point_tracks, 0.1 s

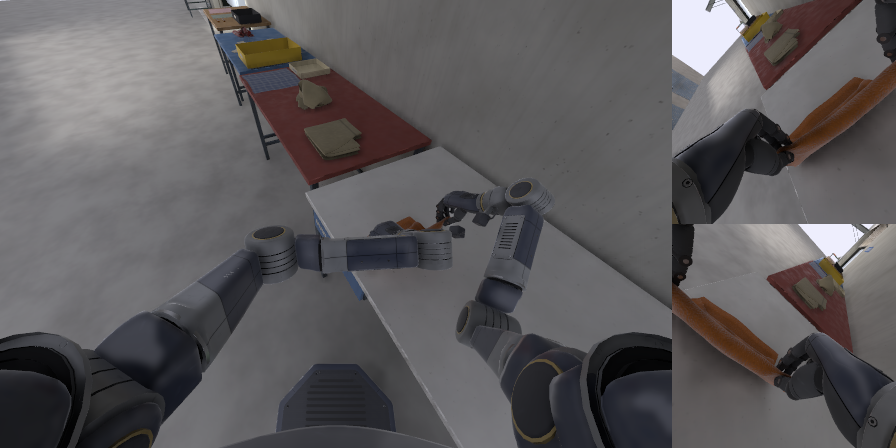R 340 -11 708, -4 57 82, -57 -69 45, 2, tips 15 38 124, 22 55 126, 5 56 125, -12 50 122, -27 52 109. L 145 69 644, -3 56 83, 36 78 -52, 3, tips 16 -39 125, 22 -56 126, 3 -57 126, -13 -49 121, -27 -51 109. Base. Head 0 52. Camera 1483, 0 -62 -79
0: (461.5, 193.8, 0.609)
1: (445.2, 222.0, 0.703)
2: (439.7, 217.2, 0.713)
3: (0.015, 0.038, 0.124)
4: (0.022, 0.055, 0.126)
5: (0.005, 0.056, 0.125)
6: (-0.012, 0.050, 0.122)
7: (-0.027, 0.052, 0.109)
10: (395.8, 223.7, 0.545)
11: (387.2, 250.4, 0.638)
12: (383.5, 243.8, 0.650)
13: (0.016, -0.039, 0.125)
14: (0.022, -0.056, 0.126)
15: (0.003, -0.057, 0.126)
16: (-0.013, -0.049, 0.121)
17: (-0.027, -0.051, 0.109)
base: (0.000, 0.000, 0.000)
head: (0.000, 0.900)

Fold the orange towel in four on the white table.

0: (460.3, 185.0, 0.600)
1: (443.7, 214.2, 0.695)
2: (438.7, 209.9, 0.704)
3: (0.021, 0.079, 0.100)
4: (0.019, 0.032, 0.114)
5: (0.005, 0.045, 0.120)
6: (-0.012, 0.049, 0.121)
10: (393.3, 214.1, 0.537)
11: (384.7, 241.9, 0.632)
12: (381.5, 236.1, 0.642)
13: (0.021, -0.079, 0.101)
14: (0.019, -0.031, 0.114)
15: (0.004, -0.045, 0.120)
head: (-0.002, 0.900)
